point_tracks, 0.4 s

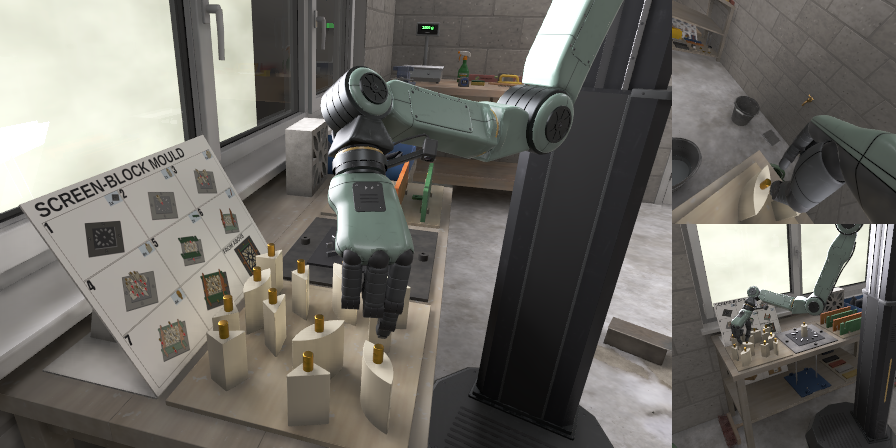R 51 107 534, -2 93 36, 9 36 -93, 9, tips 19 36 148, 21 77 150, 8 52 89, -13 49 79. Base. Camera 466, 2 -92 -40
0: (384.2, 218.3, 0.490)
1: (376.0, 306.4, 0.547)
2: (380.5, 320.0, 0.520)
3: (0.019, 0.036, 0.148)
4: (0.021, 0.077, 0.150)
5: (0.008, 0.052, 0.089)
6: (-0.013, 0.049, 0.079)
base: (0.000, 0.000, 0.000)

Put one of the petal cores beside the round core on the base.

0: (382.1, 248.3, 0.505)
1: (374.4, 331.2, 0.561)
2: (378.6, 345.4, 0.535)
